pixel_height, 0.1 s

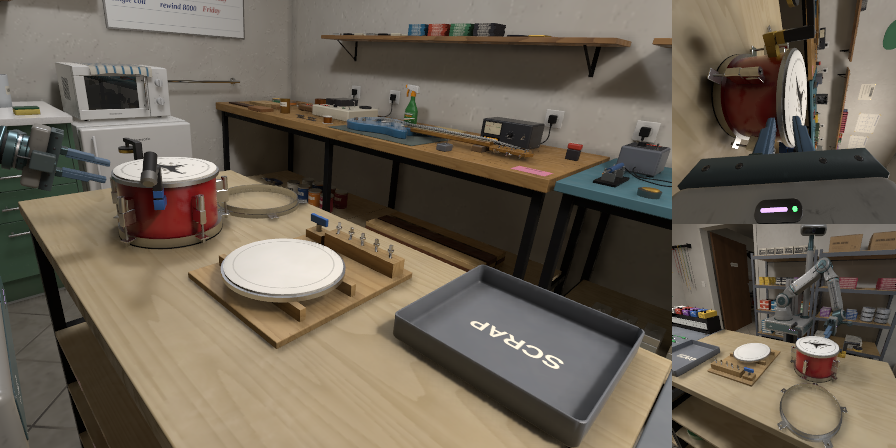R -455 235 805, 81 34 48, 29 -94 17, 24. Base. Camera 381, 2 37 93, 100 -6 0

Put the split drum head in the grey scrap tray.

R106172139500500500500 B500500500
